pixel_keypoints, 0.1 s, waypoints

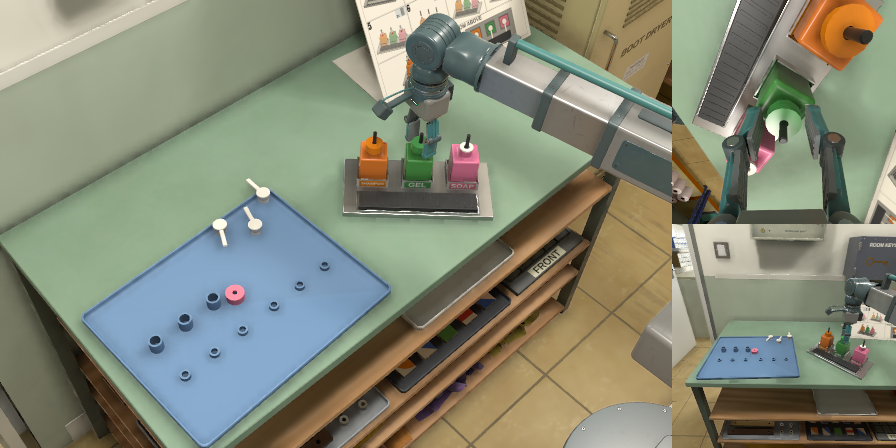R 155 -151 1517, -1 63 78, -53 -66 53, 40. Base. Camera 1184, 1 -63 -77

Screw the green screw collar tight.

R589302500597387503570366497 B500500500
